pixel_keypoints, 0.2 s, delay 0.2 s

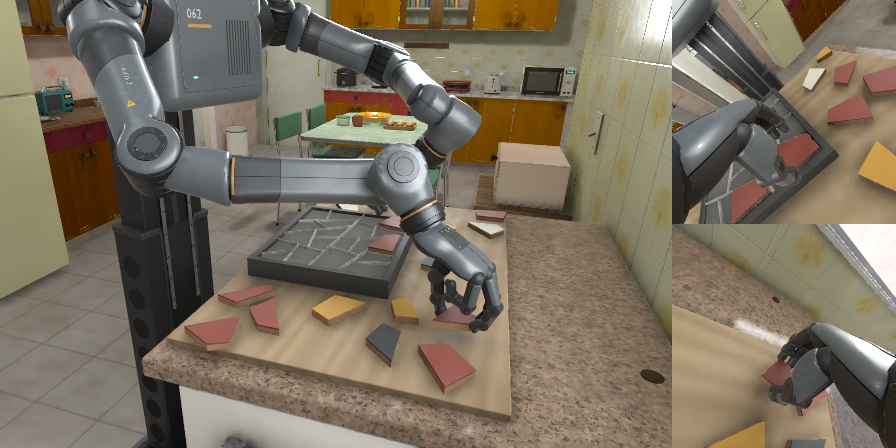R 178 127 683, 0 94 35, 81 21 -55, 39, tips 16 18 123, 26 74 125, 6 73 124, -13 40 61. L 130 -30 1002, -2 93 37, 89 18 -41, 58, tips 16 -9 123, 27 -84 125, 6 -84 125, -13 -40 66. Base. Camera 414, 2 -93 -36

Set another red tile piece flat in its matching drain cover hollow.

R597460530577571521605582538t501513498i499492499m500493498r500500497 L574390468590478482548475456t500504500i500496500m500496500r500500500 B500500500
